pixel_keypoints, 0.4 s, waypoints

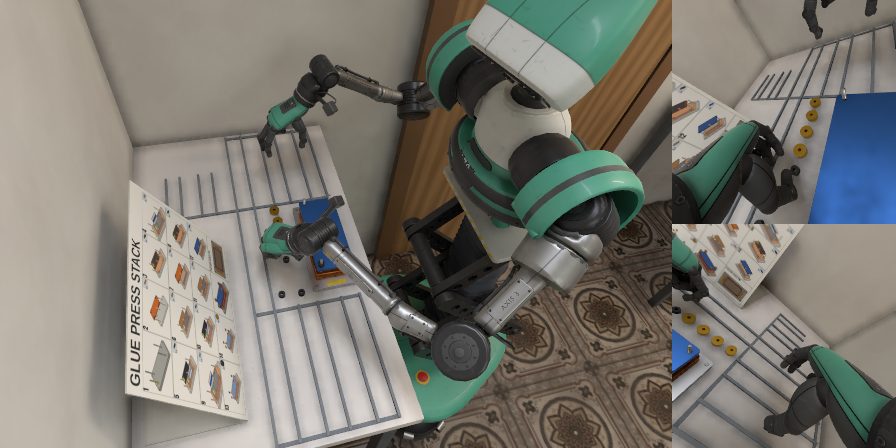R -131 -197 1202, -5 62 78, -94 23 -25, 73, tips 15 3 124, 24 91 126, 7 91 125, -10 40 66, -22 39 59. L -119 65 1100, -2 52 85, 85 45 -26, 11, tips 17 -29 107, 18 -65 108, 6 -43 74, -10 -40 66, -21 -39 59. Base. Camera 948, 6 -62 -78

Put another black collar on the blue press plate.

R447328500467379501430390499t500500500i500501500m500501500r500500499l500500500 L446519534456560530443549531t500500500i500500500m500500500r500500500l500500500 B500500500
